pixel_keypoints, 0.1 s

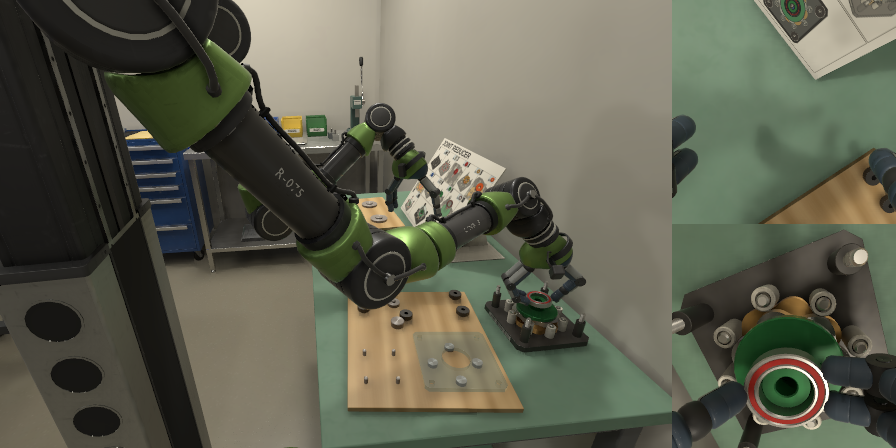R 416 159 729, 11 91 39, -98 4 19, 41, tips 0 -29 129, 12 29 130, -12 29 130. L 203 -42 925, 20 87 45, 76 15 -63, 111, tips 0 65 146, 12 -64 147, -12 -64 147. Base. Camera 515, -3 -91 -41

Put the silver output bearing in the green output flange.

R709539501712618506687616500t500505498i500497499m500496499 L572409500601479497554470503t500501500i500499500m500500500
